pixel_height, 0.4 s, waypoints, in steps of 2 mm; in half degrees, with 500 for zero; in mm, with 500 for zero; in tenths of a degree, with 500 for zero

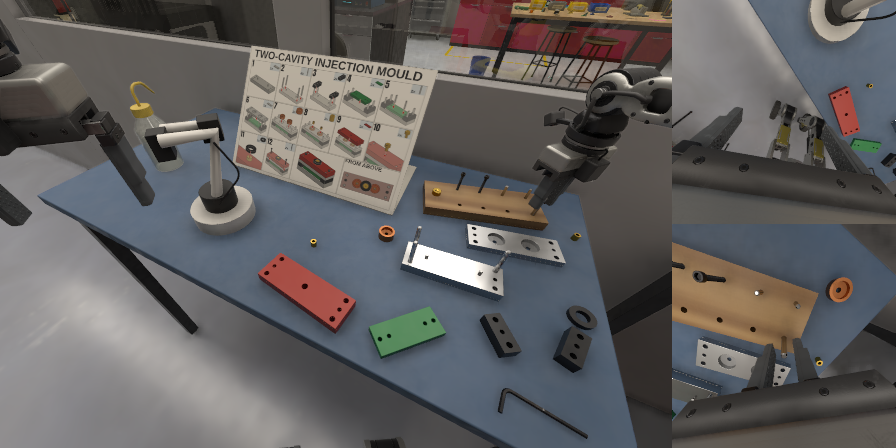R 423 349 412, 0 100 0, 95 0 31, 25. L -269 181 212, 0 100 0, 97 0 26, 110. Base. Camera 1253, 0 71 70, 100 0 0

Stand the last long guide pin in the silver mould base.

R542199452500500500475 B500500500
